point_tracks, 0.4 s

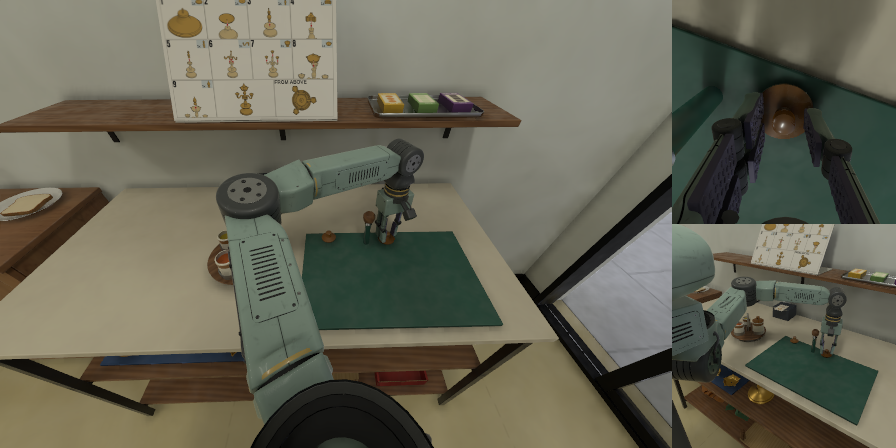R 157 24 721, 0 73 68, 93 -24 26, 32. Base. Camera 553, 0 -73 -68
0: (393.2, 199.2, 0.639)
1: (379.0, 232.9, 0.714)
2: (394.0, 228.6, 0.728)
base: (0.000, 0.000, 0.000)

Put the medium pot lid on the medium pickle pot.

0: (393.1, 199.8, 0.641)
1: (383.5, 232.1, 0.720)
2: (389.4, 230.4, 0.725)
